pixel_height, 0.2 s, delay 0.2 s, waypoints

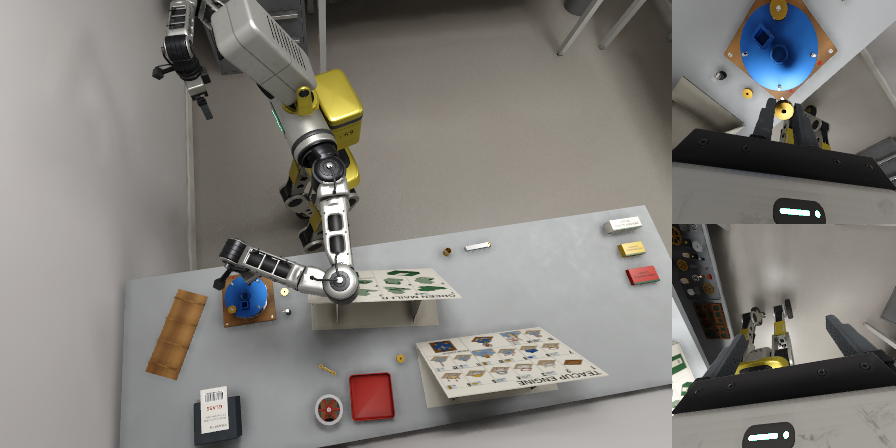R -395 999 794, 0 100 0, -40 0 92, 110. L -245 1177 296, 0 100 0, -63 0 78, 24. Base. Camera 1329, 1 93 36, 100 -2 0

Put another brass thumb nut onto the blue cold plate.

R202100330500501500500 L251273136500500500492
